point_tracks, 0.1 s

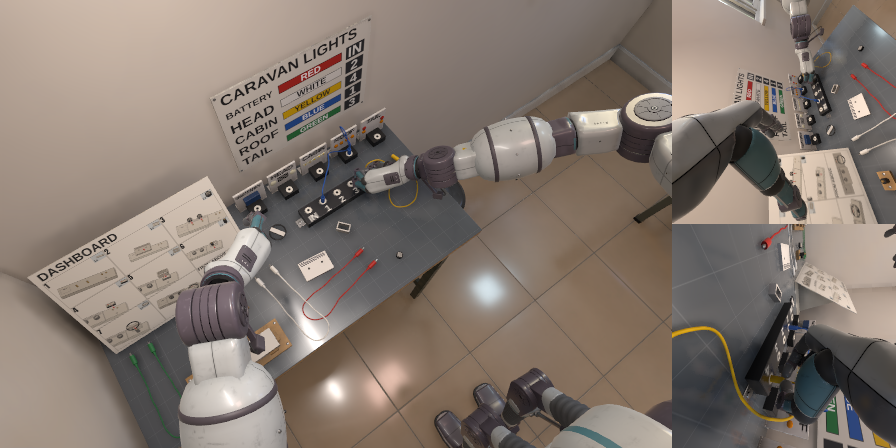R 80 -158 1226, -41 -38 83, -86 45 -21, 0, tips 22 44 134, 27 68 136, 8 56 78. L -204 60 833, -49 4 87, -54 77 -34, 119, tips 21 14 152, 30 -130 154, 6 -130 154. Base. Camera 1911, 0 -40 -92
0: (383.1, 181.1, 1.127)
1: (365.4, 167.4, 1.229)
2: (359.5, 170.3, 1.224)
3: (0.022, 0.044, 0.134)
4: (0.027, 0.068, 0.136)
5: (0.008, 0.056, 0.078)
10: (251.1, 255.0, 0.728)
11: (209.3, 282.3, 0.809)
12: (253.0, 226.3, 0.856)
13: (0.021, 0.014, 0.152)
14: (0.030, -0.130, 0.154)
15: (0.006, -0.130, 0.154)
base: (0.000, 0.000, 0.000)

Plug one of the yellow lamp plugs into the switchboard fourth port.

0: (383.6, 181.0, 1.130)
1: (366.0, 167.3, 1.232)
2: (360.1, 170.3, 1.228)
3: (0.025, 0.054, 0.128)
4: (0.029, 0.061, 0.130)
5: (0.008, 0.055, 0.084)
10: (250.9, 254.4, 0.729)
11: (209.1, 281.7, 0.810)
12: (252.8, 225.9, 0.857)
13: (0.021, 0.013, 0.152)
